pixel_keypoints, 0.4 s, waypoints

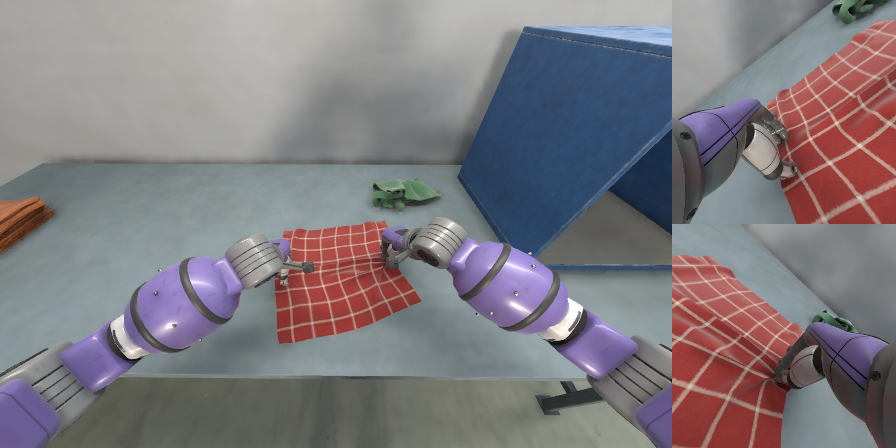R 138 94 600, -1 68 73, -24 -71 66, 0, tips 13 41 124, 21 50 125, 3 49 126, -13 47 122. L -127 121 567, 0 71 71, 13 70 -70, 40, tips 15 -19 124, 21 -74 126, 4 -74 125, -13 -75 122. Base. Head 0 45. Camera 1306, 0 -71 -71

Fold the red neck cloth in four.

R560508505552556504549547504t509543473i497475486m503485492r500500500 L442525508450583512450557502t500500500i500500500m500500500r500501500 B500500500
